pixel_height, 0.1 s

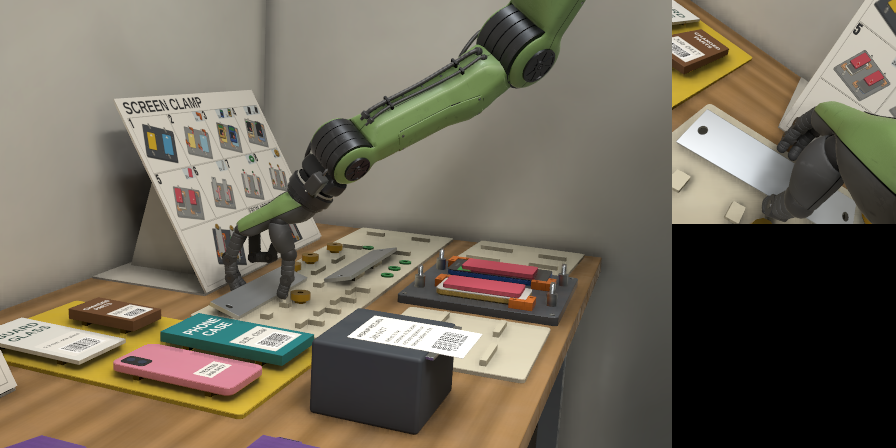R -93 325 1133, -2 100 -4, -93 0 37, 52, tips 15 13 125, 24 80 125, 6 80 125, -10 40 66. Base. Camera 345, 1 20 98, 100 -4 0

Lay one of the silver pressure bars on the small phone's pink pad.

R255284020501500500501t500500500i500500500m501501500r500500500 B500500500
